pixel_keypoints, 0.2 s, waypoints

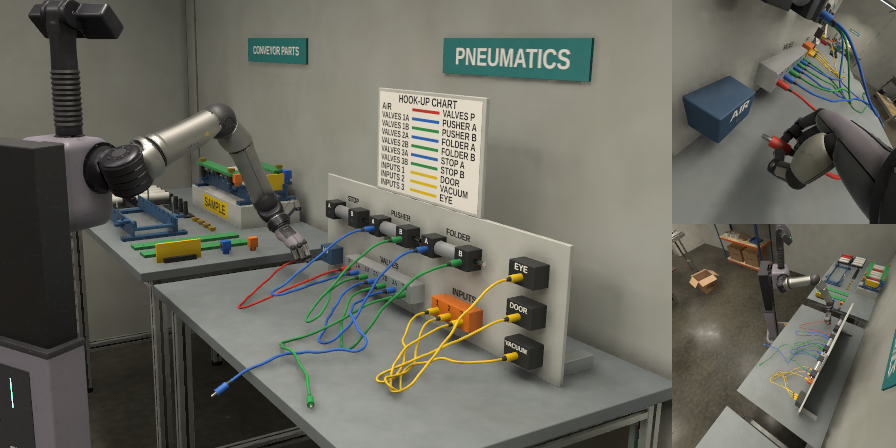R -83 105 2126, 32 87 38, 47 20 -86, 2, tips 14 28 90, 16 48 92, 6 38 52, -8 35 47. Base. Camera 1488, 1 -97 -23

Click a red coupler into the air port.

R454499500468555499471557502t503523485i505478483m500500500r500499501 B500500500
